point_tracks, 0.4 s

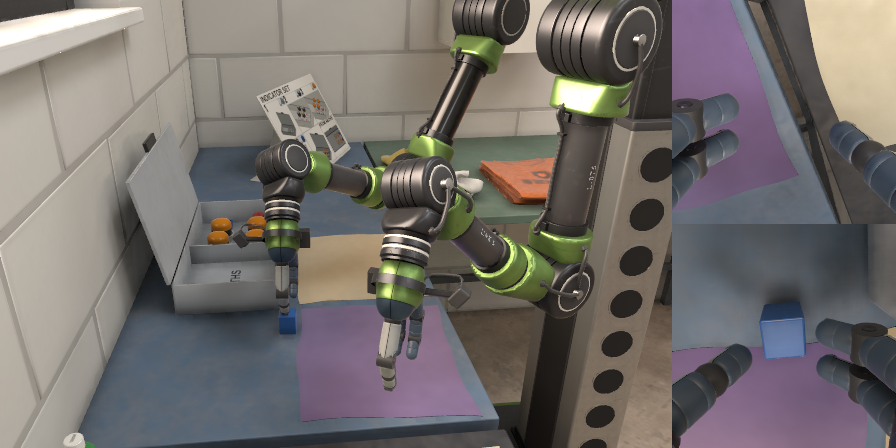R -88 131 1001, 1 91 41, -1 -41 91, 37, tips 0 -27 145, 12 26 146, -12 26 146. L 81 184 753, 1 91 41, -36 38 -85, 52, tips 0 35 146, 12 -34 146, -12 -34 146. Base. Camera 594, -1 -91 -41
0: (281.8, 235.6, 0.952)
1: (283.7, 305.6, 0.975)
2: (286.1, 288.7, 1.027)
3: (0.000, -0.027, 0.145)
4: (0.012, 0.026, 0.146)
5: (-0.012, 0.026, 0.146)
10: (399.9, 282.4, 0.704)
11: (388.8, 377.8, 0.722)
12: (403.2, 345.9, 0.783)
13: (0.000, 0.035, 0.146)
14: (0.012, -0.034, 0.146)
15: (-0.012, -0.034, 0.146)
base: (0.000, 0.000, 0.000)

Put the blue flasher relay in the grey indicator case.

0: (283.5, 244.6, 0.958)
1: (285.3, 314.7, 0.979)
2: (287.8, 296.1, 1.035)
3: (0.000, -0.030, 0.145)
4: (0.012, 0.029, 0.146)
5: (-0.012, 0.028, 0.146)
10: (399.9, 282.5, 0.704)
11: (388.8, 378.1, 0.722)
12: (403.4, 345.9, 0.784)
